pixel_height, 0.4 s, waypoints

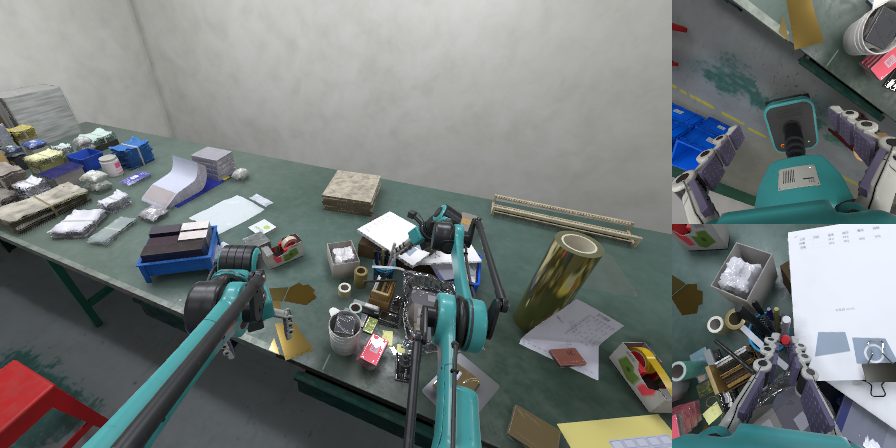R 239 761 868, -40 84 36, 87 22 44, 12. L -173 643 408, 0 100 0, 93 0 37, 116. Camera 922, 0 59 81, 100 0 0

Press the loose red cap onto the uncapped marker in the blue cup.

R398252150500500500488 L260344278500500500500
